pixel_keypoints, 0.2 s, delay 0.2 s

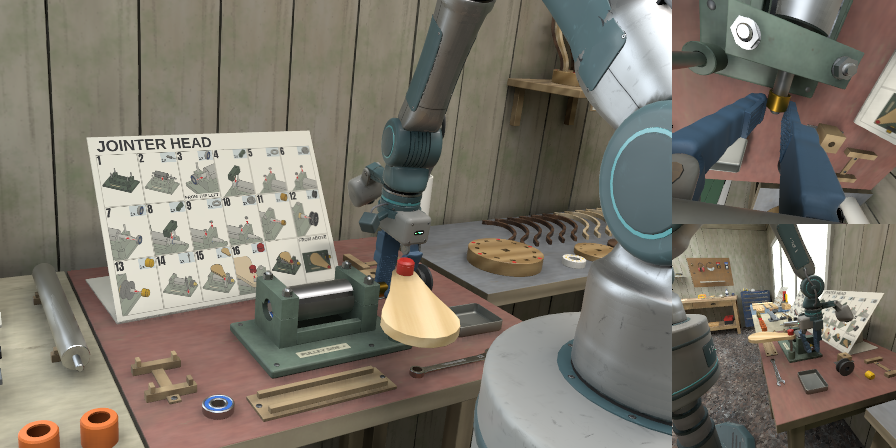R 81 103 1115, -14 91 38, -48 -40 78, 22. Base. Camera 1283, 8 -95 -30

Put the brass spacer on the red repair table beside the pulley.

R594476541585577544576565535 B500500500
